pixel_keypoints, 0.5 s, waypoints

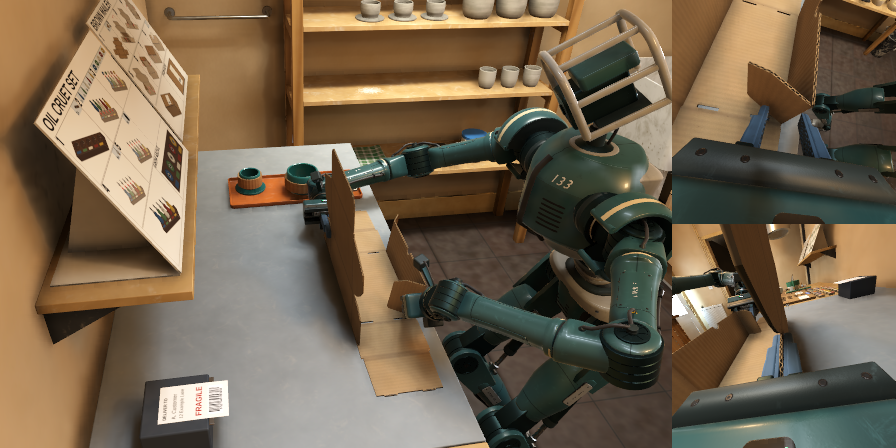R -11 20 1417, 17 55 -82, -99 7 -16, 3. L 176 179 1260, -14 20 97, 98 -8 16, 42. Base. Camera 1728, 3 -83 -55

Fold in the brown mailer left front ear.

R487473500498512500492512500 L593602520581608516572609521 B500500500
